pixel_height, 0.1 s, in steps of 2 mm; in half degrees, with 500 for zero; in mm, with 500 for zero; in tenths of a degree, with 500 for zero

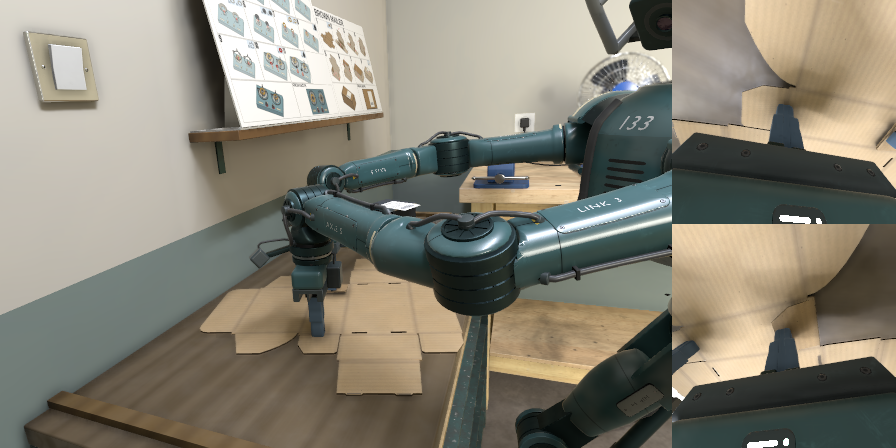R -33 342 816, -2 99 -13, 12 13 98, 0. L -55 350 650, -1 100 0, 13 0 99, 0. Base. Camera 1165, -2 26 97, 100 7 0

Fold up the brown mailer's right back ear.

R328290409504500500501 L318330405499500499500 B500500500
